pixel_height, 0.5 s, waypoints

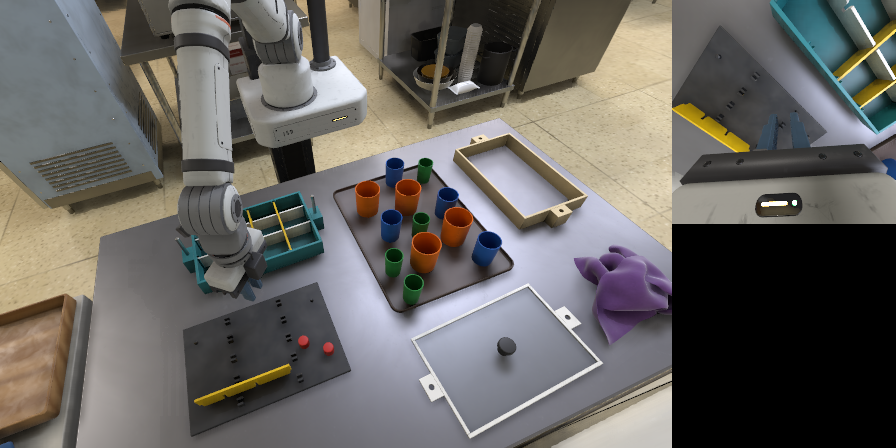R -198 557 321, 0 100 0, 33 0 94, 17. Base. Camera 649, -5 76 65, 100 7 0

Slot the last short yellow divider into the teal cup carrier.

R257364085499424500500 B500500500
